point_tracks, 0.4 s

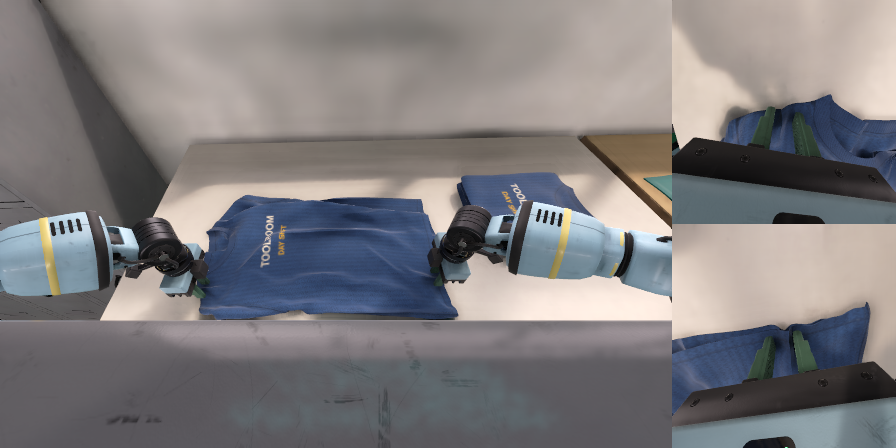R 263 136 678, 0 61 79, 1 79 -61, 26. L -340 161 658, 1 61 79, -3 -79 61, 26. Base. Head 0 52. Camera 1432, 0 -62 -79
0: (452.4, 250.8, 0.583)
1: (433.9, 267.0, 0.692)
2: (438.2, 283.2, 0.664)
10: (178.0, 263.2, 0.564)
11: (203.6, 278.2, 0.673)
12: (198.3, 295.3, 0.644)
base: (0.000, 0.000, 0.000)
head: (0.000, 0.908)

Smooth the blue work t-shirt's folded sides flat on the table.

0: (452.2, 251.5, 0.585)
1: (433.8, 267.7, 0.694)
2: (438.1, 283.7, 0.666)
10: (178.6, 263.8, 0.566)
11: (203.7, 278.9, 0.675)
12: (198.4, 295.7, 0.647)
